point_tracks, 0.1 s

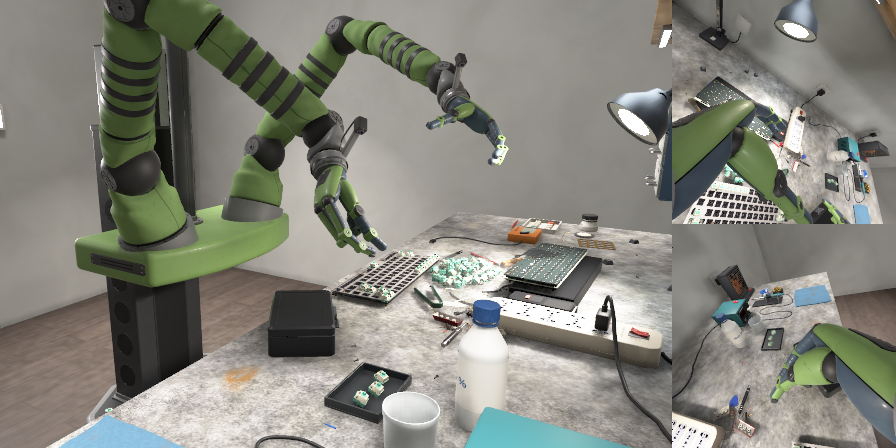R 59 34 818, 61 78 -12, -57 33 -75, 4, tips 16 26 146, 15 55 144, 6 34 80. L 250 -165 1019, -43 58 -69, -87 -48 13, 118, tips 15 27 141, 23 -110 144, 6 -110 144. Camera 345, 1 -97 -22
0: (326.7, 185.9, 0.833)
1: (376.3, 241.8, 0.827)
2: (368.5, 247.3, 0.809)
3: (0.016, 0.026, 0.146)
4: (0.015, 0.055, 0.144)
5: (0.006, 0.034, 0.080)
10: (476.0, 113.2, 1.102)
11: (430.3, 124.0, 1.028)
12: (493.2, 155.8, 1.010)
13: (0.015, 0.027, 0.141)
14: (0.023, -0.110, 0.144)
15: (0.006, -0.110, 0.144)

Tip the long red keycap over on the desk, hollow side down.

0: (346.5, 202.4, 0.858)
1: (393.5, 257.6, 0.854)
2: (387.2, 262.7, 0.840)
3: (0.015, 0.028, 0.145)
4: (0.015, 0.055, 0.143)
5: (0.006, 0.033, 0.081)
10: (476.1, 113.3, 1.102)
11: (430.3, 124.0, 1.028)
12: (493.2, 155.8, 1.010)
